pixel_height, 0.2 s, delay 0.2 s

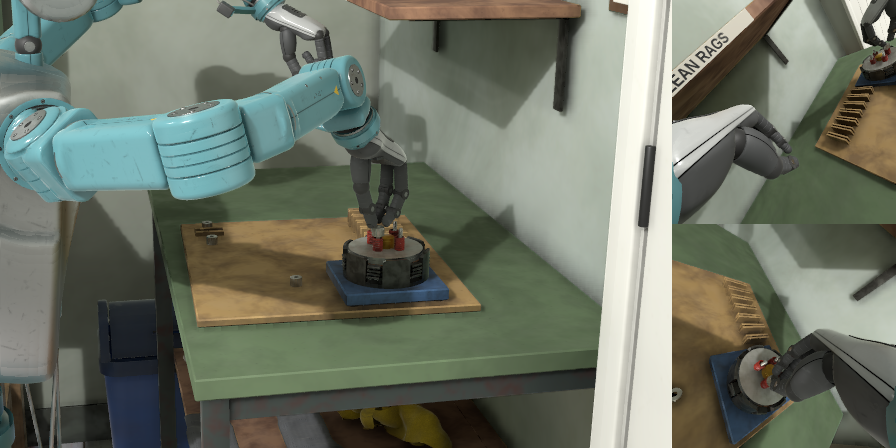R 62 439 1476, 0 100 -1, 72 0 70, 5, tips 15 37 124, 24 57 125, 7 57 125. L -37 326 1902, 17 98 -5, -95 18 27, 1, tips 16 -35 124, 16 -59 125, 7 -43 74. Base. Camera 561, 0 29 96, 100 -1 0

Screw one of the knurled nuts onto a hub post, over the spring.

R378215122500411500500t500500500i500500500m500500500 L311080235500500500501t500501500i500500500m500500500 B500500500
